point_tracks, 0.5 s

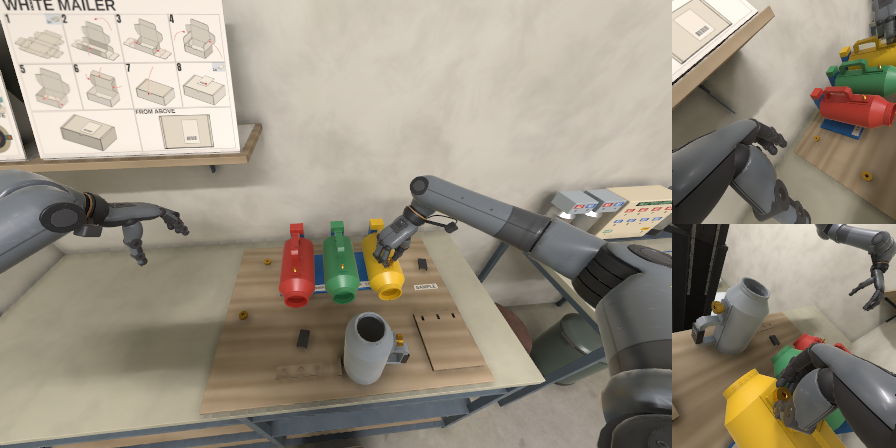R 163 106 678, 1 75 66, -92 26 -28, 16, tips 15 33 122, 25 64 124, 6 65 124, -13 40 64. L -405 45 534, 0 75 66, -35 62 -70, 87, tips 17 5 123, 28 -98 125, 6 -99 125, -17 -99 121. Base. Head -5 41. Camera 723, 0 -75 -66
0: (396.6, 229.1, 0.599)
1: (395.0, 256.8, 0.683)
2: (384.7, 260.5, 0.673)
3: (0.015, 0.033, 0.122)
4: (0.025, 0.064, 0.124)
5: (0.006, 0.065, 0.124)
6: (-0.013, 0.040, 0.064)
10: (131.2, 200.4, 0.454)
11: (139.6, 259.2, 0.496)
12: (180.2, 227.7, 0.571)
13: (0.017, 0.005, 0.123)
14: (0.028, -0.098, 0.125)
15: (0.006, -0.099, 0.125)
16: (-0.017, -0.099, 0.121)
base: (0.000, 0.000, 0.000)
head: (-0.086, 0.721)

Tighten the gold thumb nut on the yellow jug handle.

0: (396.6, 229.3, 0.598)
1: (393.5, 260.0, 0.674)
2: (385.9, 257.4, 0.682)
3: (0.014, 0.035, 0.121)
4: (0.025, 0.063, 0.123)
5: (0.006, 0.064, 0.124)
6: (-0.013, 0.040, 0.063)
10: (131.1, 200.5, 0.454)
11: (139.4, 259.3, 0.496)
12: (180.1, 227.8, 0.572)
13: (0.017, 0.006, 0.124)
14: (0.028, -0.099, 0.125)
15: (0.006, -0.098, 0.125)
head: (-0.085, 0.721)
